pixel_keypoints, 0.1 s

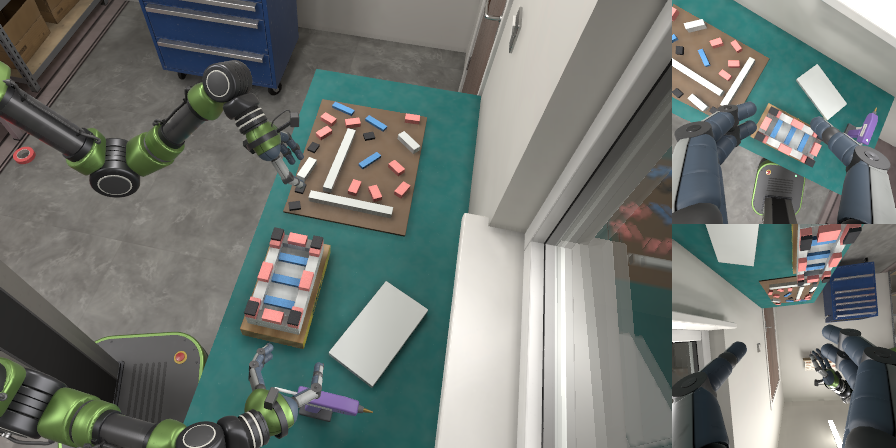R -83 261 958, 25 -51 83, -96 -24 14, 83, tips 0 -51 145, 12 49 147, -12 49 147. L -86 -118 1101, 50 45 74, 17 79 -60, 59, tips 0 38 145, 12 -38 146, -12 -38 146. Base. Camera 1302, 1 -54 -84

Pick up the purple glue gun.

R433780500482716500428692501t500500500i500500500m500500500 L427370500462439498458396502t500500500i500500500m500500500 B502460510
